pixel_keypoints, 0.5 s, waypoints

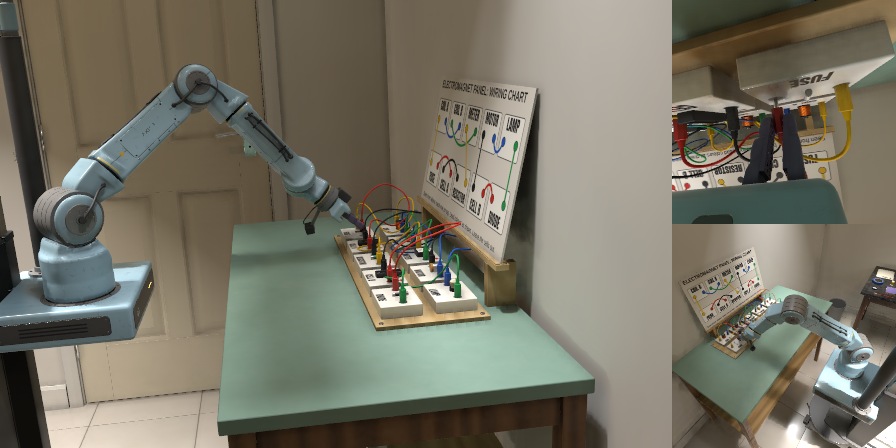R 56 -3 1739, 77 59 26, -13 -25 96, 11. Base. Camera 1304, -6 -97 -25

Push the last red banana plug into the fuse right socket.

R485464502522507505521504499 B500500500
